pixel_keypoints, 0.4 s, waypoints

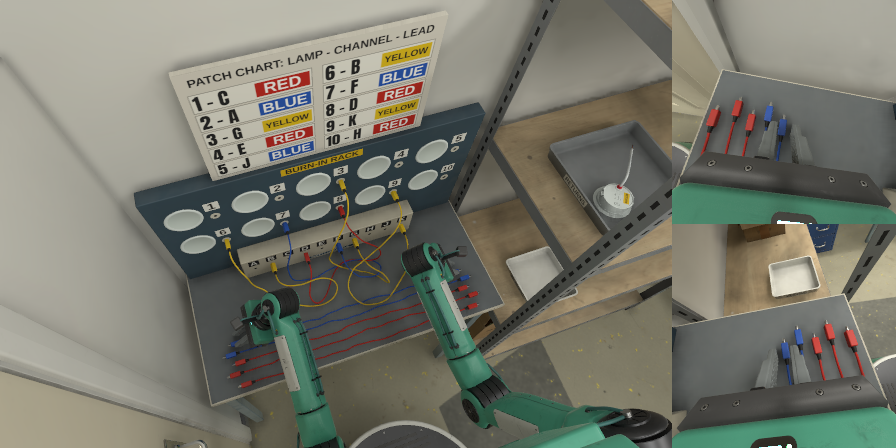R 337 128 1303, 60 18 78, 32 84 -45, 19. L -260 305 1205, -61 54 58, -32 -84 45, 20. Base. Camera 2031, 1 -48 -88

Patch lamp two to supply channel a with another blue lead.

R599558512 L423643510 B500500500
